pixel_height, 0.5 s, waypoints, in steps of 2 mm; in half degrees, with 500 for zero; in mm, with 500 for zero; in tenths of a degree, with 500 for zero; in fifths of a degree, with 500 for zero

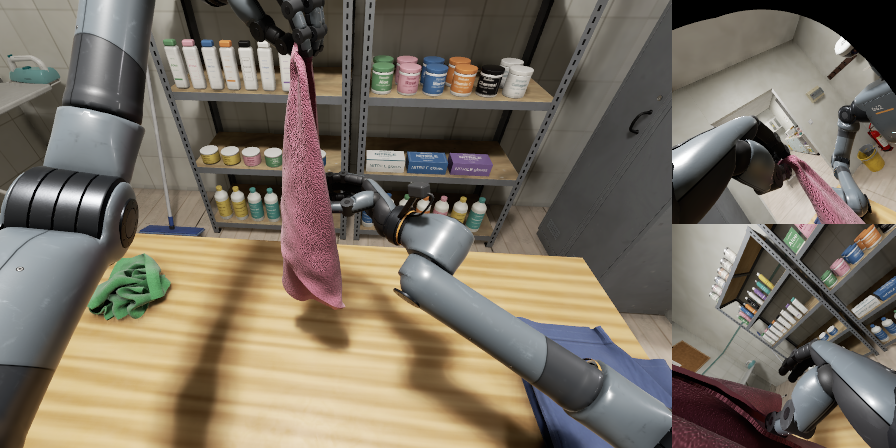R -23 342 456, -99 6 12, 13 10 99, 55, tips 16 11 123, 27 82 125, 6 83 124, -16 83 121. L -43 99 417, 56 76 -34, -66 65 37, 0, tips 16 -45 121, 25 -59 125, 6 -56 124, -13 -51 121. Base. Head 0 42. Camera 1507, 0 67 74, 100 0 0

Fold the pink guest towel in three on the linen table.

R317192582500478500512t500495500i500505500m500504500r500506500 L298047704500500500500t505479490i498519492m500506497r500499500 B500500500 E501501
